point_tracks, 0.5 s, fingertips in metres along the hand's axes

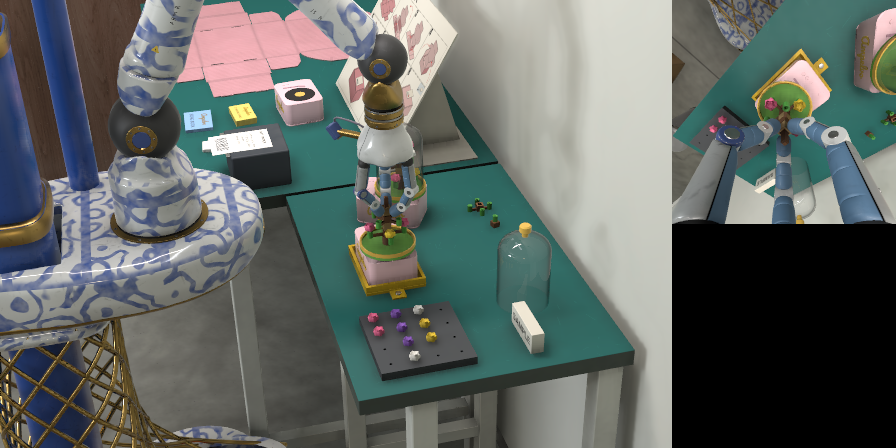R 80 -30 1781, 5 85 53, 87 -30 40, 11, tips 0 -13 146, 12 7 147, -12 7 147. Base. Camera 1053, -5 -85 -53
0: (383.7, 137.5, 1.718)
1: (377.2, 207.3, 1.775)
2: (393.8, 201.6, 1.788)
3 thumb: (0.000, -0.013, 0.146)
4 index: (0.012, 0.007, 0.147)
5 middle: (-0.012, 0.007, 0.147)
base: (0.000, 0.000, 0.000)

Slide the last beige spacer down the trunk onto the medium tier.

0: (383.8, 138.8, 1.719)
1: (375.7, 209.2, 1.775)
2: (395.8, 202.2, 1.790)
3 thumb: (0.000, -0.017, 0.147)
4 index: (0.016, 0.009, 0.147)
5 middle: (-0.015, 0.008, 0.147)
